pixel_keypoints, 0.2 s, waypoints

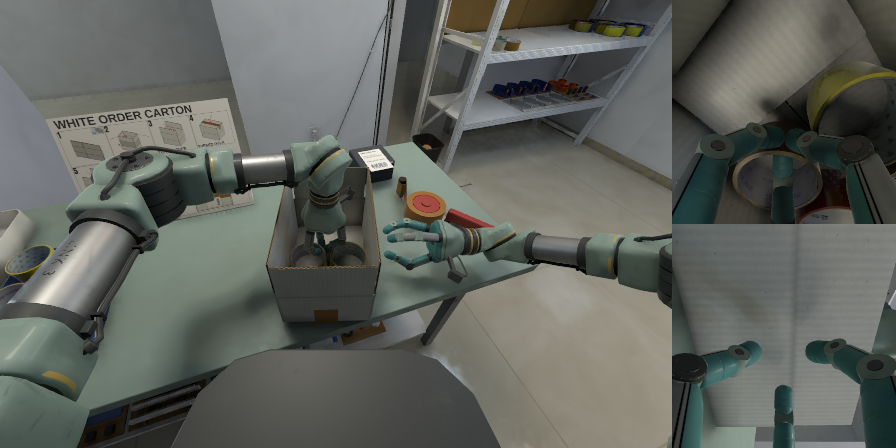R 122 38 586, -100 -1 1, 1 -96 -28, 44, tips 0 -30 147, 26 15 146, -26 15 147. L -33 56 644, -6 70 71, 98 18 -9, 6, tips 0 10 144, 10 -3 144, -11 -7 145. Base. Head 0 46. Camera 551, 0 -69 -72

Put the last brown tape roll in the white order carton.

R608525500t500500500i500500500m500500500 L487479499493535499479531500t500504501i501499500m498499500 B500500500 E501500
